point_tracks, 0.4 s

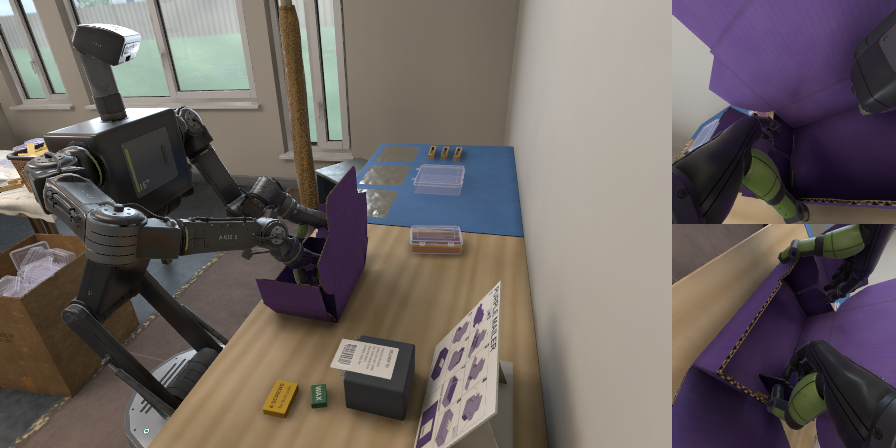R -36 179 999, 36 93 8, 48 -26 84, 5, tips 24 31 107, 19 55 106, 6 46 61, -10 42 56, -22 42 51. L -41 68 1153, 22 86 46, -97 22 6, 96, tips 15 18 119, 21 -111 121, 4 -123 116, -12 -110 119, -28 -108 99. Base. Camera 658, -8 -88 -46
0: (302.2, 250.9, 0.989)
1: (317.5, 298.8, 0.989)
2: (322.8, 294.6, 1.010)
3: (0.024, 0.031, 0.107)
4: (0.019, 0.055, 0.106)
5: (0.006, 0.046, 0.061)
6: (-0.010, 0.042, 0.056)
7: (-0.022, 0.042, 0.051)
10: (309.5, 209.9, 1.098)
11: (300.2, 252.0, 1.156)
12: (340.5, 243.0, 1.149)
13: (0.015, 0.018, 0.119)
14: (0.021, -0.111, 0.121)
15: (0.004, -0.123, 0.116)
16: (-0.012, -0.110, 0.119)
17: (-0.028, -0.108, 0.099)
base: (0.000, 0.000, 0.000)

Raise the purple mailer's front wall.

0: (301.2, 247.6, 0.985)
1: (315.6, 296.5, 0.981)
2: (322.9, 290.7, 1.009)
3: (0.017, 0.025, 0.106)
4: (0.018, 0.065, 0.107)
5: (0.006, 0.043, 0.073)
6: (-0.010, 0.041, 0.064)
7: (-0.022, 0.040, 0.057)
10: (310.9, 212.7, 1.103)
11: (300.0, 254.1, 1.161)
12: (340.4, 246.2, 1.156)
13: (0.015, 0.015, 0.121)
14: (0.021, -0.110, 0.121)
15: (0.004, -0.115, 0.119)
17: (-0.028, -0.108, 0.100)
